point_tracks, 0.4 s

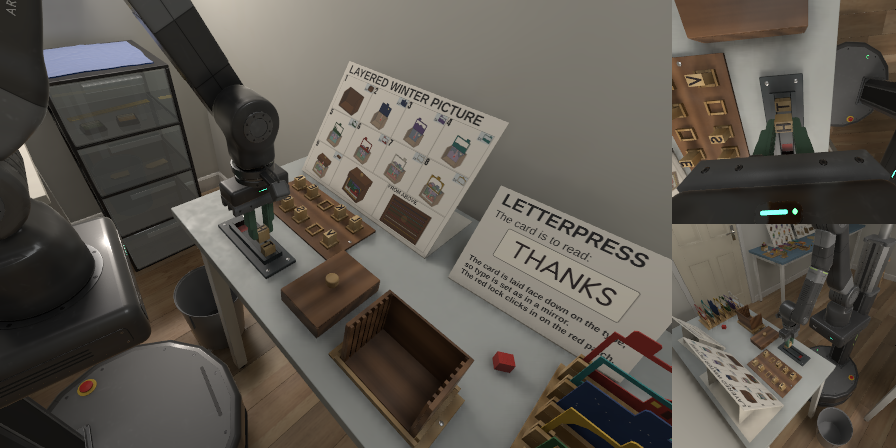R -146 9 640, -6 74 67, -74 41 -53, 23. Base. Camera 1286, 6 -75 -66
0: (253.4, 175.8, 0.560)
1: (269.0, 223.3, 0.652)
2: (250.0, 232.6, 0.629)
base: (0.000, 0.000, 0.000)

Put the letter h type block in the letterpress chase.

0: (254.7, 187.0, 0.576)
1: (265.1, 234.2, 0.661)
2: (256.1, 238.7, 0.650)
